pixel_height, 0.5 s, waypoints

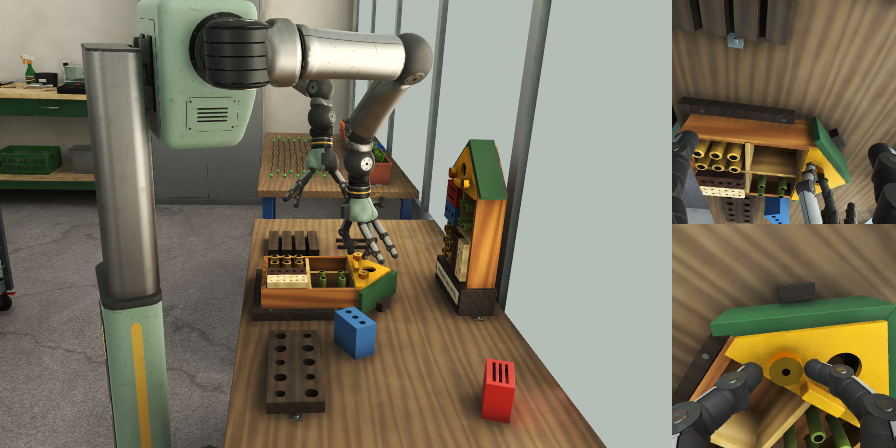R 78 556 1371, 4 100 -4, 71 -5 -71, 31, tips 0 -25 145, 23 102 129, 0 23 147, -23 98 133. L -19 477 1533, 5 95 -30, 99 0 15, 126, tips 0 76 145, 23 -102 130, 0 -74 147, -23 -102 129. Base. Camera 659, 1 33 94, 100 -4 0

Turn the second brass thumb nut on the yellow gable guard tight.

R357251100500396500499t500500500i500500500m500500500r500503497 L322201181500500500500t500500500i500500500m500499499r500500500 B500500500
